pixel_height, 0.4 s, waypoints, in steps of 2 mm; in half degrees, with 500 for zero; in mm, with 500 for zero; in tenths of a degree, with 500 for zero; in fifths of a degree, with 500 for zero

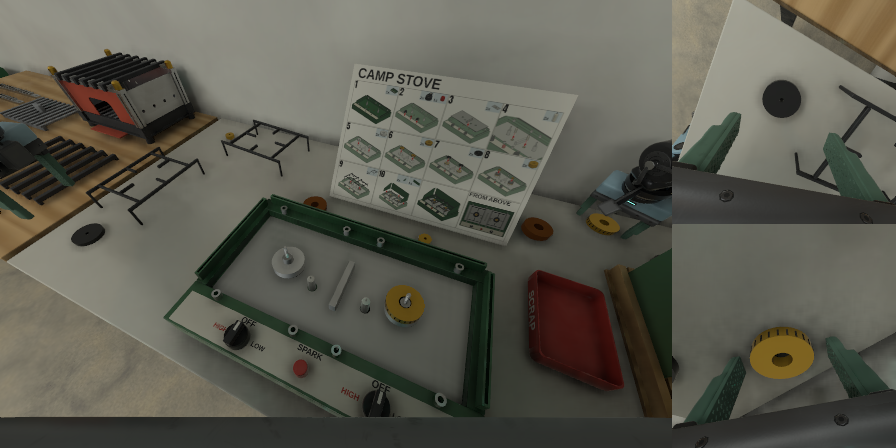R 620 444 393, 26 95 18, -59 1 81, 80. L -560 338 366, 0 100 0, 16 0 99, 82. Base. Head 0 49. Camera 1319, 0 76 65, 100 0 0

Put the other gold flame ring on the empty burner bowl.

R604220438500500500459 L044195490 B500500500 E501500
